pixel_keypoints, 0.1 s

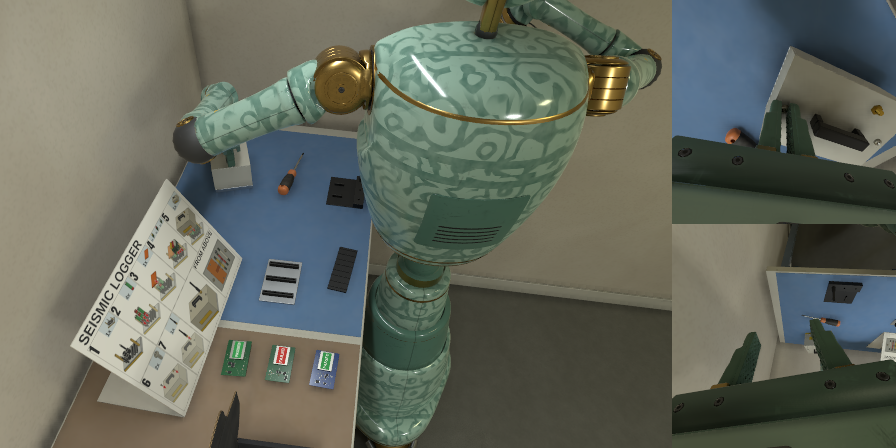R 352 -436 1268, -51 38 77, 1 90 -44, 58. L -301 -180 1379, -4 65 76, -39 -71 58, 8. Base. Camera 1040, 5 -66 -75

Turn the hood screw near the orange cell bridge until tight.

R668203500 L388354500395402499394408501 B500500500
